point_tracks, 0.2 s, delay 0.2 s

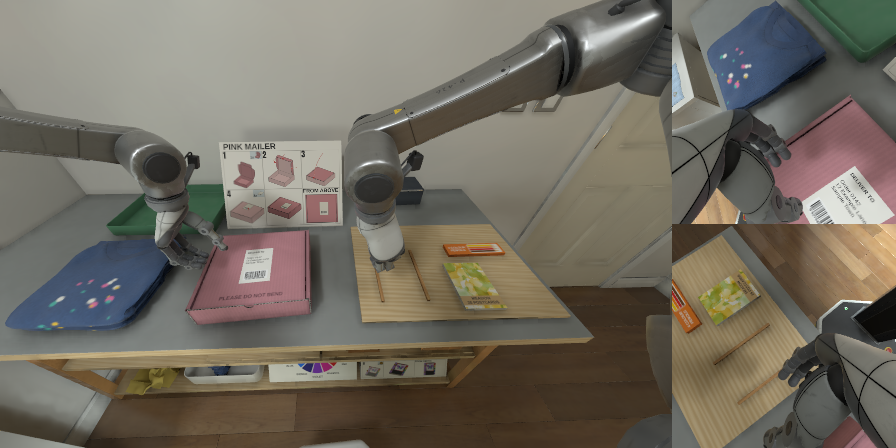R 92 31 508, -7 5 100, 41 91 -2, 62, tips 12 12 134, 25 90 136, 6 90 135, -11 91 131. L -292 63 528, 50 63 59, 86 -44 -25, 47, tips 13 -19 134, 25 -83 135, 6 -83 135, -11 -83 131. Base. Head -5 39. Camera 537, 0 -77 -63
0: (393.6, 237.1, 0.388)
1: (368.5, 220.0, 0.508)
2: (383.2, 253.1, 0.507)
3: (0.012, 0.012, 0.134)
4: (0.025, 0.090, 0.136)
5: (0.006, 0.090, 0.135)
6: (-0.011, 0.091, 0.131)
10: (161.9, 216.7, 0.457)
11: (221.2, 243.8, 0.520)
12: (200.5, 255.7, 0.537)
13: (0.013, -0.019, 0.134)
14: (0.025, -0.083, 0.135)
15: (0.006, -0.083, 0.135)
16: (-0.011, -0.083, 0.131)
base: (0.000, 0.000, 0.000)
head: (-0.081, 0.683)

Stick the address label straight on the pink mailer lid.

0: (393.3, 237.0, 0.388)
1: (367.6, 218.3, 0.509)
2: (383.7, 254.5, 0.507)
3: (0.011, 0.008, 0.134)
4: (0.025, 0.094, 0.135)
5: (0.006, 0.094, 0.135)
6: (-0.011, 0.094, 0.131)
10: (111.6, 208.8, 0.450)
11: (181.0, 235.3, 0.510)
12: (154.9, 251.5, 0.532)
13: (0.011, -0.008, 0.134)
14: (0.025, -0.094, 0.135)
15: (0.007, -0.094, 0.135)
16: (-0.011, -0.094, 0.131)
